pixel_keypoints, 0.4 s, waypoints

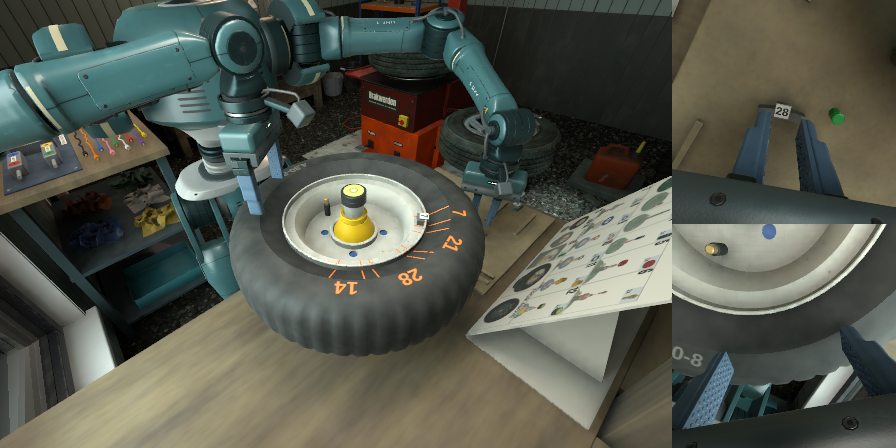R -112 -59 513, 6 75 66, -18 66 -73, 90. L 321 -14 694, 5 75 66, -89 -27 38, 22. Base. Camera 526, -6 -75 -66

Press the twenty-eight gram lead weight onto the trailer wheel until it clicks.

R413338500 L654438533631500528650508529 B500500500
